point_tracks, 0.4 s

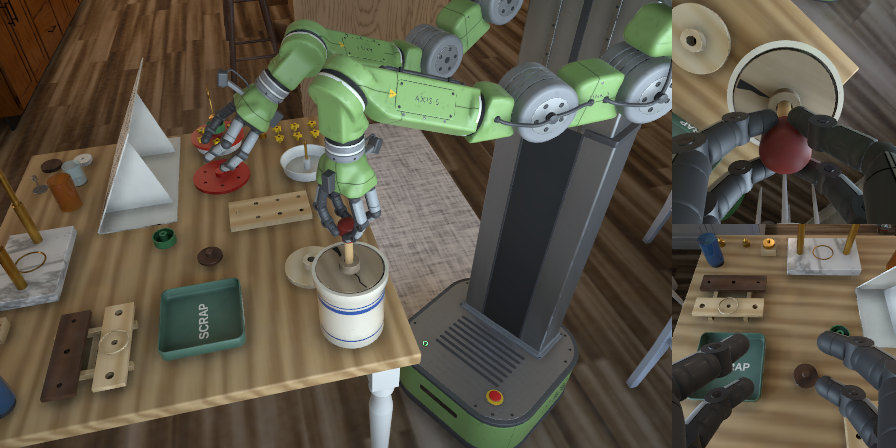R -225 -137 964, -68 66 32, -26 -63 74, 47, tips 18 -31 146, 18 31 147, -18 31 146, -18 -31 147. L 20 5 865, 4 75 66, 77 39 -50, 6, tips 21 10 144, 18 -12 144, -18 -11 144, -18 13 144. Base. Camera 831, -4 -75 -66
0: (255.7, 103.7, 0.925)
1: (217.0, 159.7, 0.940)
2: (214.0, 141.3, 0.989)
3: (0.018, -0.031, 0.146)
4: (0.018, 0.031, 0.147)
5: (-0.018, 0.031, 0.146)
6: (-0.018, -0.031, 0.147)
10: (344.6, 167.4, 0.786)
11: (352.6, 229.0, 0.858)
12: (340.8, 223.0, 0.871)
13: (0.021, 0.010, 0.144)
14: (0.018, -0.012, 0.144)
15: (-0.018, -0.011, 0.144)
16: (-0.018, 0.013, 0.144)
base: (0.000, 0.000, 0.000)

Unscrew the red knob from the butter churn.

0: (255.7, 103.7, 0.925)
1: (217.0, 159.8, 0.939)
2: (214.1, 141.3, 0.989)
3: (0.018, -0.032, 0.146)
4: (0.018, 0.032, 0.147)
5: (-0.018, 0.031, 0.147)
6: (-0.018, -0.032, 0.147)
10: (345.2, 167.1, 0.786)
11: (347.3, 229.6, 0.858)
12: (347.4, 221.8, 0.873)
13: (0.019, -0.003, 0.138)
14: (0.018, 0.009, 0.133)
15: (-0.018, 0.009, 0.134)
16: (-0.018, -0.009, 0.133)
